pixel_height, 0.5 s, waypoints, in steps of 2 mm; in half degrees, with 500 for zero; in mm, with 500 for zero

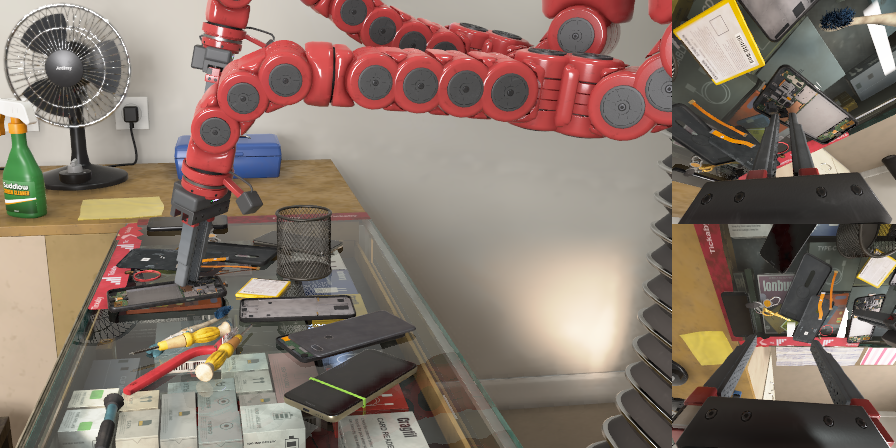R -212 205 1266, -21 98 -1, 4 0 -100, 80. L -212 377 1053, -24 96 14, -49 1 -87, 13. Camera 1183, 0 27 96, 100 0 0

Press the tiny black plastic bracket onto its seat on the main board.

R206131489500500500500 L187274403500500500495
